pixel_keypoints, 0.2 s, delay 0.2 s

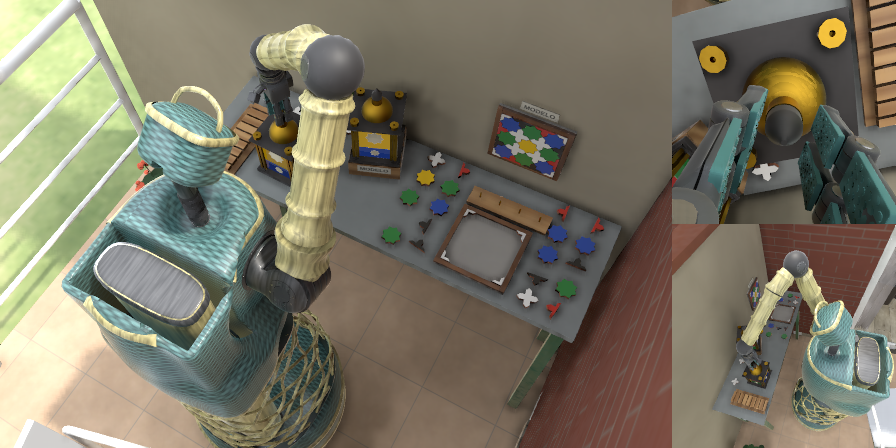R -156 -310 1837, 6 50 87, -49 -74 46, 36. Base. Camera 1678, -6 -49 -87

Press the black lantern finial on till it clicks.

R426268473440328471427299477 B500500500
